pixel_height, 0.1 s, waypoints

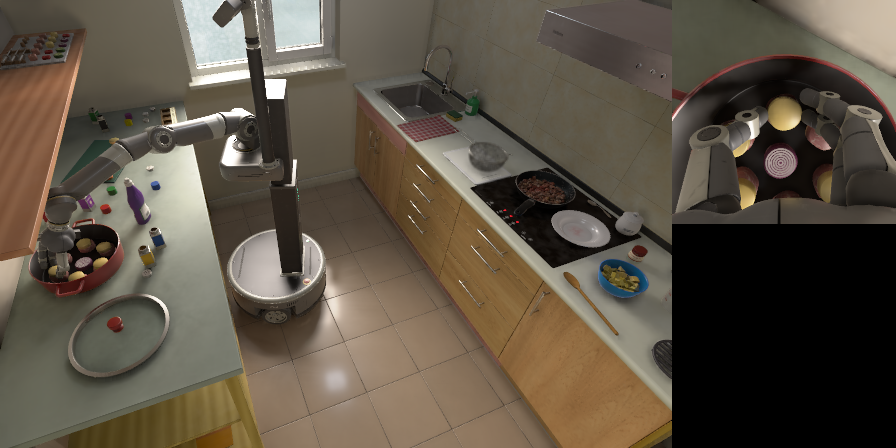R -992 1066 904, -34 91 -25, -68 -6 73, 45, tips 0 -34 176, 30 29 177, 0 34 178, -30 100 174. Base. Camera 1122, 0 68 73, 100 0 0

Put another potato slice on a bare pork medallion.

R056267056500500500486t500502500i500500500m500496500r500500500 B500500501
